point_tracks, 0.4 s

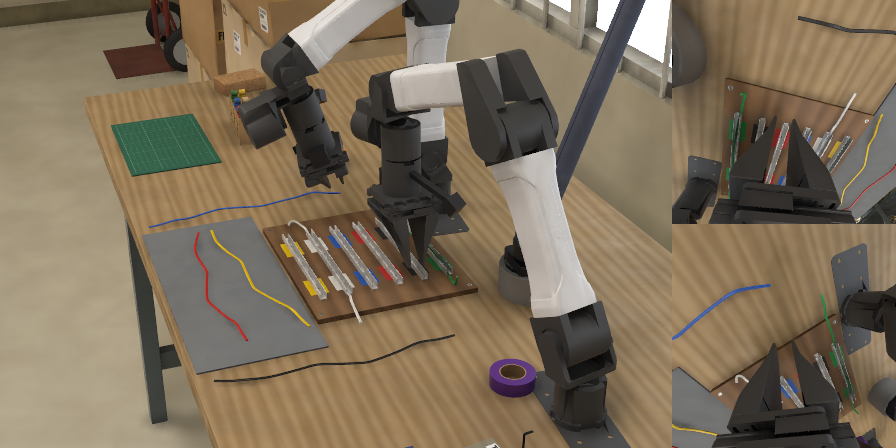R -3 -75 1881, 33 77 54, 94 -32 -11, 20. L 115 50 1629, 4 91 41, -93 18 -32, 20. Camera 862, -2 -89 -46
0: (309.2, 119.6, 1.816)
1: (322.3, 182.4, 1.883)
2: (344.7, 174.6, 1.879)
10: (413.5, 180.7, 1.580)
11: (401.8, 259.9, 1.622)
12: (426.7, 254.5, 1.635)

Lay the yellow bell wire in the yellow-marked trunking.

0: (261.5, 122.4, 1.783)
1: (266.1, 189.7, 1.844)
2: (289.6, 183.6, 1.846)
10: (356.8, 188.9, 1.554)
11: (346.1, 268.5, 1.599)
12: (371.0, 262.2, 1.614)
